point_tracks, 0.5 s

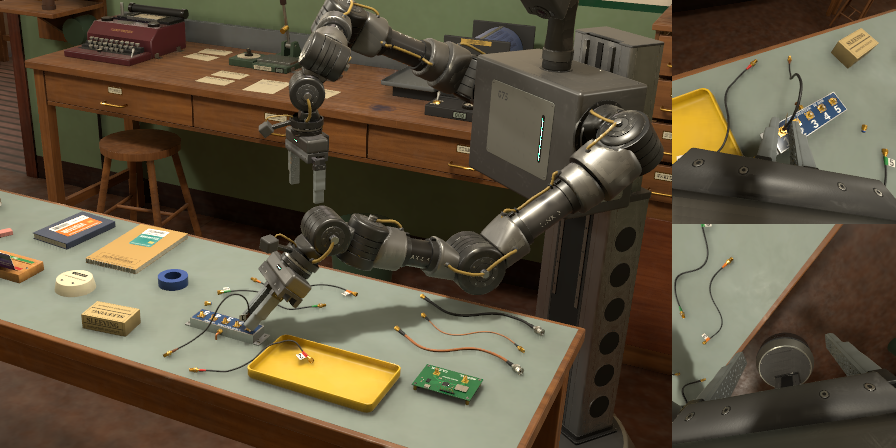R -62 -77 1923, -2 92 40, -45 -36 82, 110. L -153 170 1635, -65 76 6, -38 -38 84, 15. Camera 849, 2 -92 -40
0: (305.5, 131.6, 1.875)
1: (318.6, 197.0, 1.870)
2: (292.6, 176.4, 1.976)
10: (292.4, 267.4, 1.628)
11: (246.1, 313.8, 1.650)
12: (251.9, 323.1, 1.620)

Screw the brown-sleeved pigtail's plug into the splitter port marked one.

0: (305.4, 131.6, 1.875)
1: (318.5, 197.0, 1.870)
2: (292.5, 176.4, 1.976)
10: (272.2, 256.8, 1.667)
11: (243.8, 317.1, 1.640)
12: (253.5, 319.9, 1.631)
